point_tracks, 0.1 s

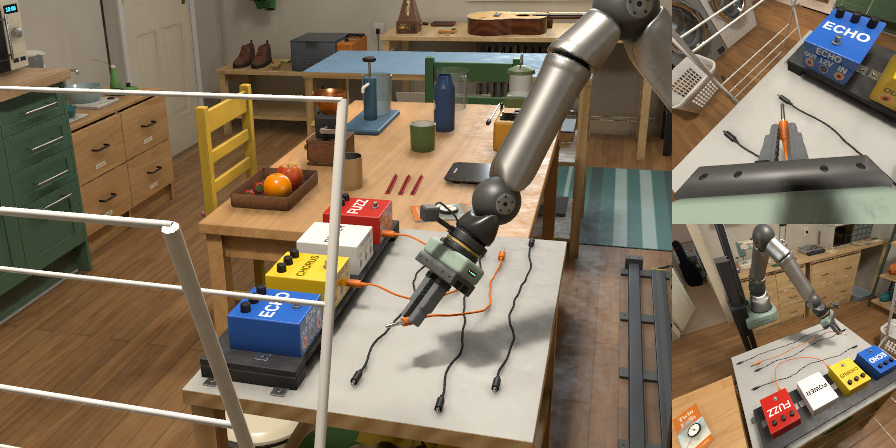R 123 144 1332, -59 81 2, -39 -31 87, 13. Base. Camera 712, -4 -93 -36
0: (457.1, 252.7, 1.330)
1: (417.5, 318.0, 1.318)
2: (407.7, 309.8, 1.346)
base: (0.000, 0.000, 0.000)

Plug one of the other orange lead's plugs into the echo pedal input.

0: (444.0, 253.5, 1.325)
1: (396.9, 312.8, 1.335)
2: (393.9, 307.2, 1.354)
